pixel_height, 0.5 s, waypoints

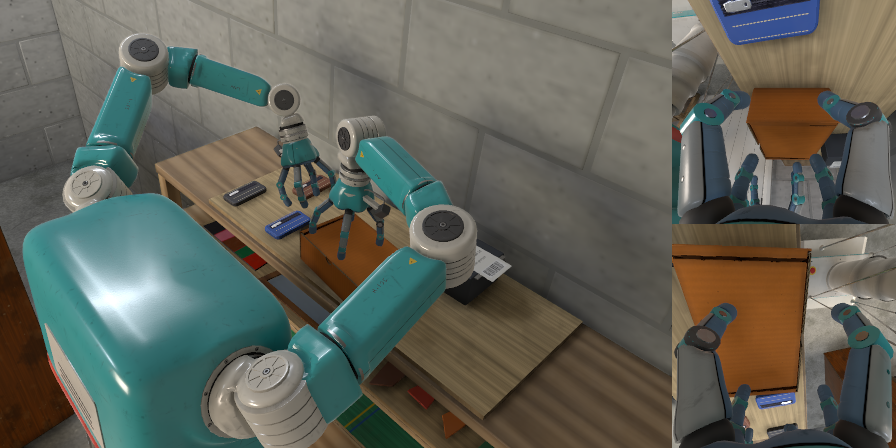R 40 710 910, -9 99 -5, -98 -8 16, 119, tips 0 -66 123, 66 0 123, 0 66 123, -66 0 123. L -36 723 1059, 27 88 -39, 22 34 92, 89, tips 0 52 123, 51 0 123, 0 -51 123, -51 0 123. Base. Camera 853, 2 60 80, 100 -3 0

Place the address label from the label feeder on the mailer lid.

R354232154504505508475t500513500i487500500m500486500r512500500 L312197133503500501477t500487500i487500500m500512500r513500500
